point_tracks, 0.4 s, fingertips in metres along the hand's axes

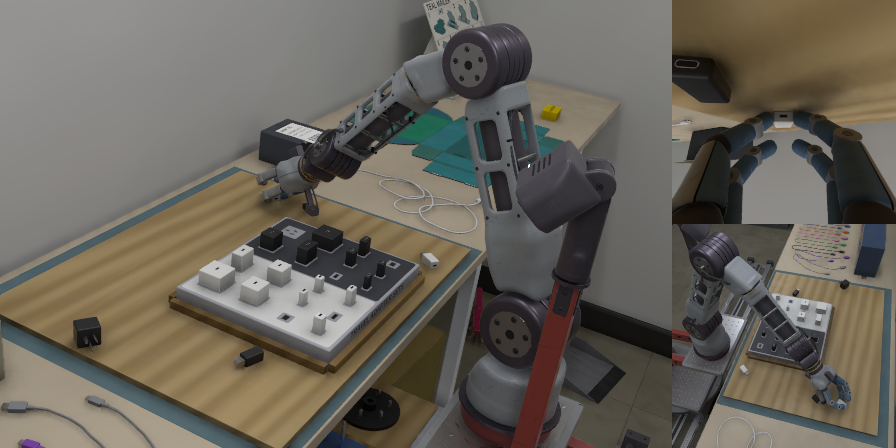R -130 -77 1790, -53 21 82, -81 18 -56, 20, tips 19 -18 147, 18 18 147, -18 17 147, -18 -17 146. Base. Camera 789, 11 -89 -45
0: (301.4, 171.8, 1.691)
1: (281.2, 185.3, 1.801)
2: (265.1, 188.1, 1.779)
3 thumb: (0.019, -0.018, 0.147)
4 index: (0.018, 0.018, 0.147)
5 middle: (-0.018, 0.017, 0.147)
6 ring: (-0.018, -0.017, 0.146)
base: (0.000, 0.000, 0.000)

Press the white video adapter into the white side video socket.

0: (301.5, 162.5, 1.678)
1: (279.7, 178.0, 1.785)
2: (269.4, 179.6, 1.771)
3 thumb: (0.019, -0.016, 0.146)
4 index: (0.018, 0.013, 0.146)
